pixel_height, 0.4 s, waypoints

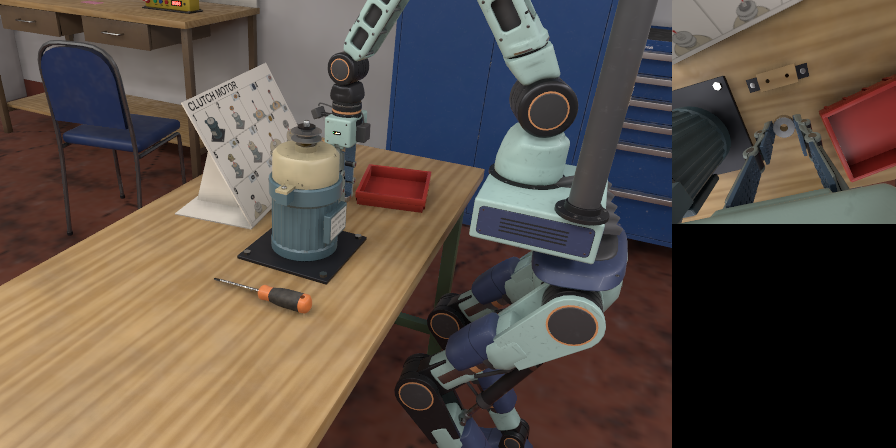R 40 544 1199, 1 100 0, 42 -1 91, 34. Base. Camera 606, 2 46 89, 100 -4 0

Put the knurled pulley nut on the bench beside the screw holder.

R342204026500499501466 B500500500
